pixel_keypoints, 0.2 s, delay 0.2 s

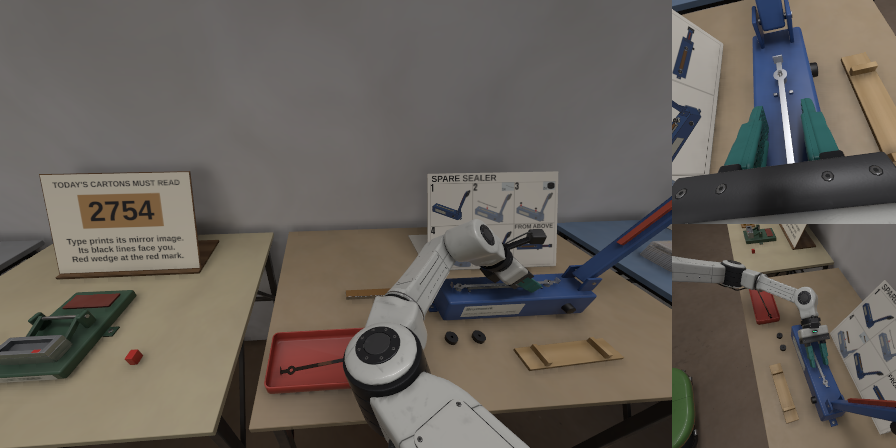R 468 137 553, 82 46 35, 6 54 -84, 36. Base. Camera 510, 0 -84 -54

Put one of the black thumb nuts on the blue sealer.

R661549491679565498699593486 B500500500
